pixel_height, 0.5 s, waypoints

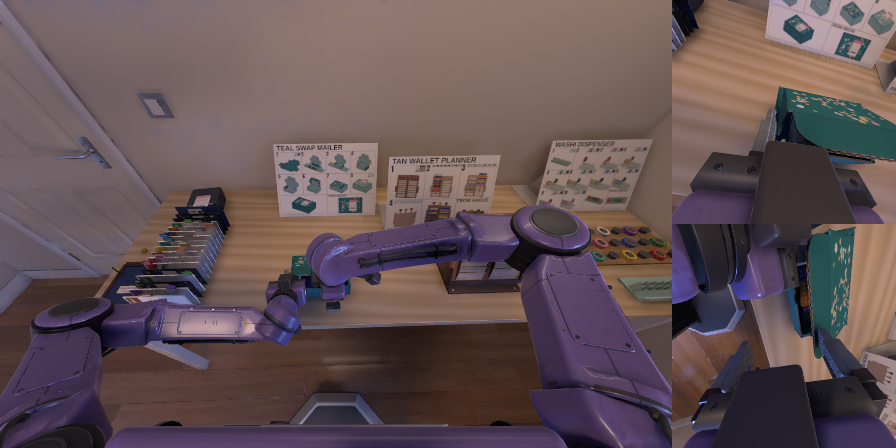R -10 543 267, -2 98 21, -5 -21 98, 94. L -131 601 337, -5 54 84, 100 -3 8, 24. Base. Head 0 48. Camera 714, 0 74 67, 100 0 0

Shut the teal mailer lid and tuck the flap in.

R331287172 L277270139481505493500 B500500500 E500500
